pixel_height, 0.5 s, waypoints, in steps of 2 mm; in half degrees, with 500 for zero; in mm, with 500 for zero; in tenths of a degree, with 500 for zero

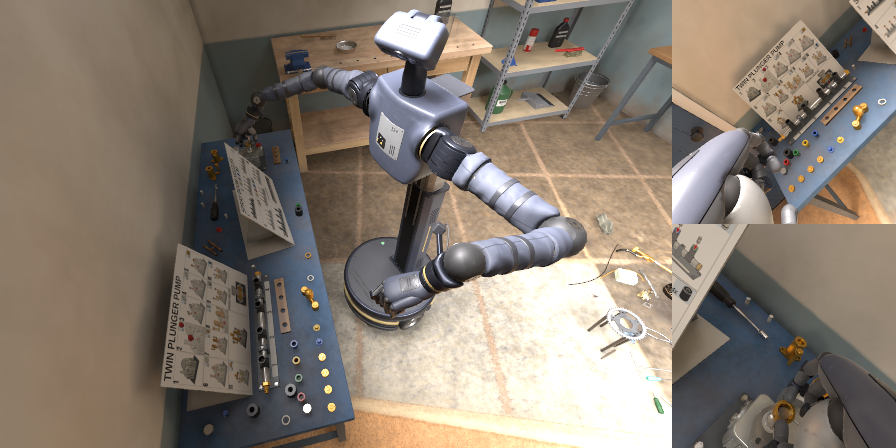R -456 941 1270, 4 99 -13, -89 -2 -46, 10, tips 17 29 107, 18 63 108, 7 44 63, -10 42 56, -22 42 51. L 115 707 336, 0 100 0, 100 0 2, 23, tips 17 -21 106, 16 -73 108, 6 -44 74, -10 -40 66, -21 -39 60. Base. Camera 1860, -3 77 63, 100 4 0

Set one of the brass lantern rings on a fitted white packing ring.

R248147453501500500490t500503499i501494498m500500500r500500500l500500500 L394302577500500500501t500500500i500500500m500500500r500500500l500500500 B500500500
